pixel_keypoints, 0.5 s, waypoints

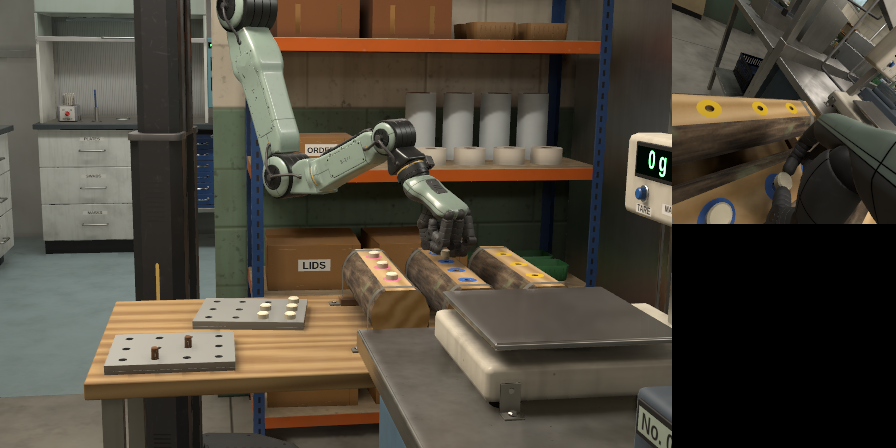R 215 66 1724, -1 98 18, 71 13 -69, 8, tips 22 36 128, 24 73 130, 8 53 78, -13 50 69. Base. Camera 1302, 1 -98 -18

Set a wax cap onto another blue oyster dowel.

R609467501603555500612558503t500502499i500497499m500499500r500500501 B500500500
